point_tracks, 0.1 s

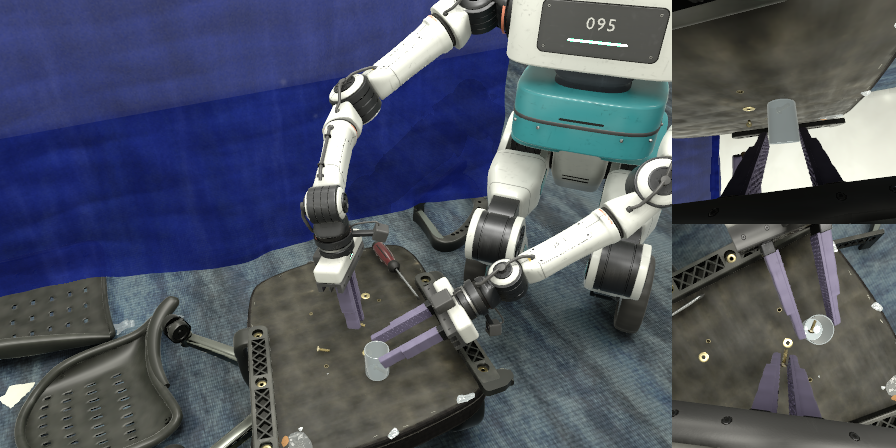R 36 180 1182, 21 82 53, -32 57 -76, 11. L 87 231 1146, -85 51 13, 21 57 -80, 45. Camera 1220, -4 -81 -59
0: (341.3, 267.9, 1.119)
1: (356.5, 311.9, 1.194)
2: (351.5, 323.2, 1.170)
10: (439.0, 316.6, 1.130)
11: (386.9, 361.3, 1.120)
12: (377.4, 335.8, 1.172)

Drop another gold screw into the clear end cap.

0: (341.1, 267.6, 1.120)
1: (355.3, 313.8, 1.191)
2: (352.1, 321.1, 1.175)
10: (439.0, 316.6, 1.130)
11: (386.7, 360.7, 1.121)
12: (377.5, 336.3, 1.170)
